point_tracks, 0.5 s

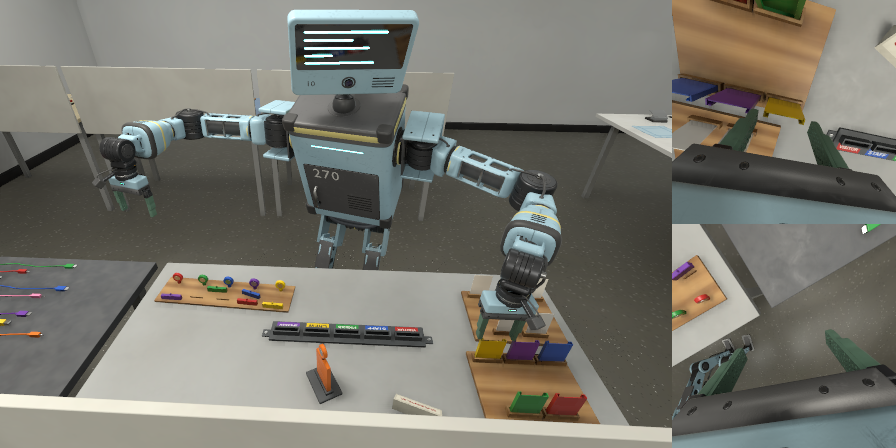R -654 -48 1187, -1 84 55, -95 -19 27, 110. L 391 267 875, -1 84 55, -100 -3 3, 70. Base. Camera 816, 1 -83 -55
0: (126.0, 175.5, 1.122)
1: (153.1, 212.0, 1.170)
2: (121.7, 205.1, 1.205)
10: (509.3, 297.1, 0.809)
11: (477.0, 331.9, 0.876)
12: (514.4, 333.4, 0.874)
base: (0.000, 0.000, 0.000)

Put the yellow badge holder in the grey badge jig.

10: (505.5, 305.1, 0.824)
11: (474.0, 338.8, 0.891)
12: (510.8, 340.3, 0.889)
